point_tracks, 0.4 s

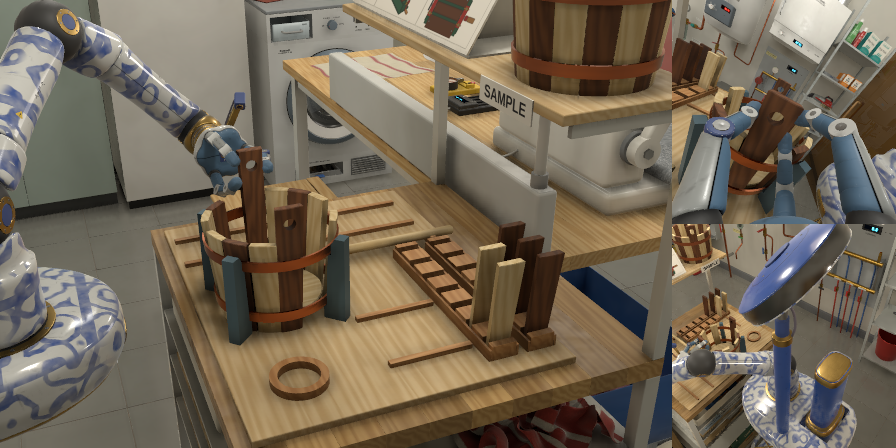R -145 -83 1253, 42 34 -84, -91 21 -36, 35, tips 0 -38 153, 17 10 146, -16 11 146. Base. Camera 1565, -2 -90 -44
0: (217.3, 148.5, 1.354)
1: (257.2, 165.8, 1.263)
2: (223.2, 172.6, 1.243)
3: (0.000, -0.038, 0.153)
4: (0.017, 0.010, 0.146)
5: (-0.016, 0.011, 0.146)
base: (0.000, 0.000, 0.000)

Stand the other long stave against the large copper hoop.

0: (218.1, 158.1, 1.361)
1: (253.3, 175.7, 1.266)
2: (228.4, 180.9, 1.252)
3: (0.000, -0.030, 0.152)
4: (0.015, 0.003, 0.144)
5: (-0.015, 0.007, 0.145)
